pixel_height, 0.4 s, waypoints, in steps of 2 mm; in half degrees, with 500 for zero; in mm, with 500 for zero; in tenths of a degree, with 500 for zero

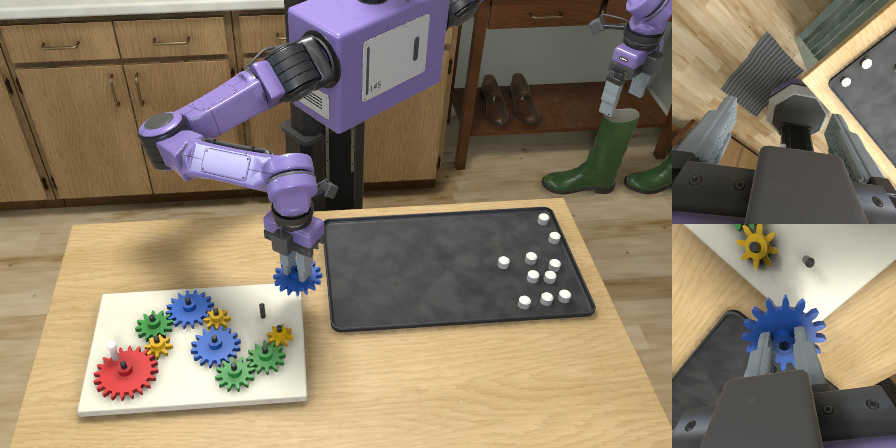R -74 927 875, 1 100 0, -86 1 52, 23. L 566 788 1205, 0 100 0, -75 0 -66, 94. Base. Camera 1912, 0 68 73, 100 1 0

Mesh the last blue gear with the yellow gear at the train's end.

R260290481500503501478 L622098562 B500500500
